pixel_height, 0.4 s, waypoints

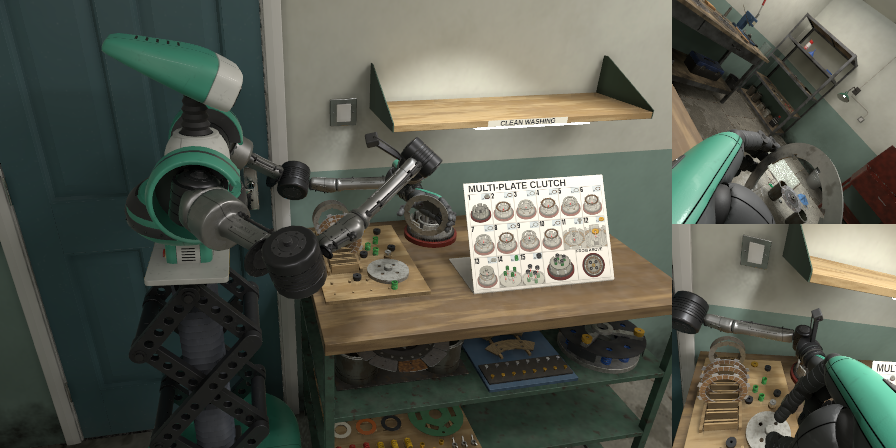R 111 478 1107, -36 89 28, 29 -18 94, 2, tips 15 34 124, 16 59 125, 6 44 74, -10 40 65, -21 39 59. L 229 580 1213, -34 12 -93, -94 1 34, 96, tips 15 19 119, 21 -112 121, 4 -110 123, -13 -106 122, -28 -104 102. Base. Camera 801, 0 44 90, 100 0 0

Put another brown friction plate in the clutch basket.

R361207266500474500501t500500500i500501500m500500500r500500500l500500500 L424241151555511487500t499496501i499506502m500502500r501503501l500500500 B500500500
